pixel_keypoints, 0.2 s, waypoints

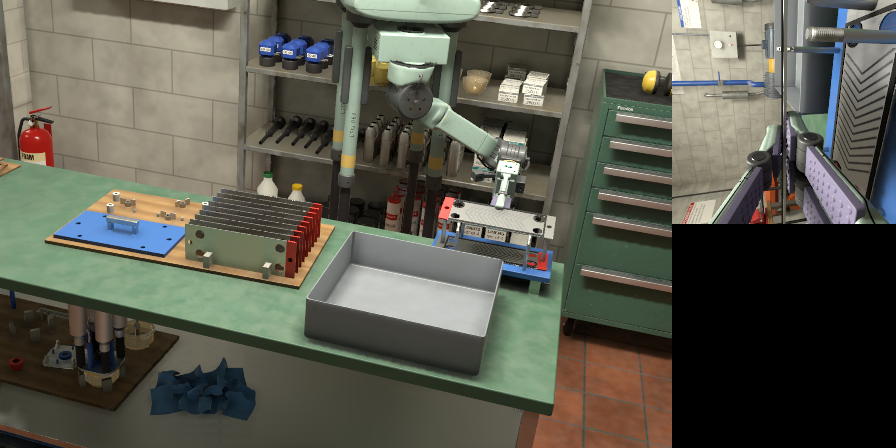R 386 -39 1880, -29 55 -78, -2 81 58, 3. Base. Camera 870, 7 -91 -42

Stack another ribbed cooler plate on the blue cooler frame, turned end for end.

R668440501661474503661484500 B500500500
